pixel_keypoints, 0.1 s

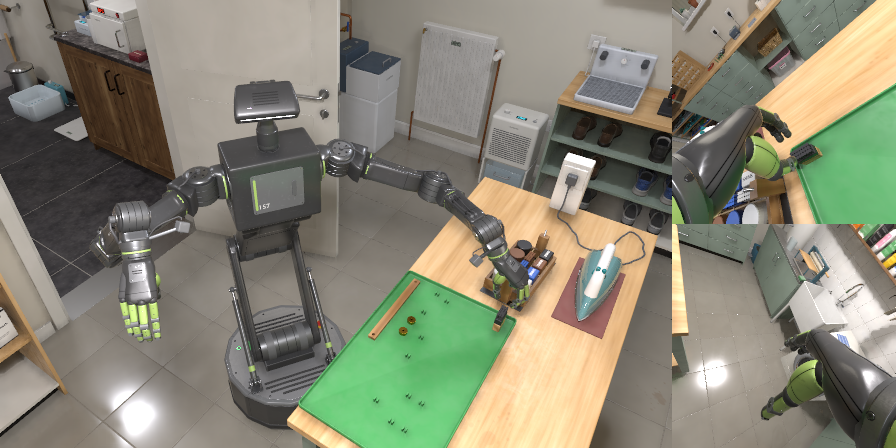R -397 200 1173, 0 77 64, 20 63 -75, 96, tips 15 -12 123, 21 106 124, 4 106 125, -13 107 122, -28 104 102. L 484 212 1513, -1 76 64, -82 -38 44, 30, tips 14 -24 124, 24 -69 126, 6 -70 125, -10 -40 66, -22 -40 59. Base. Camera 1256, 0 -77 -64

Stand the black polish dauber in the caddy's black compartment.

R308576500322605500319664500t500500500 L675573505658611504674623504t500500500i500500500m500500500r500500500l500500499 B500500500
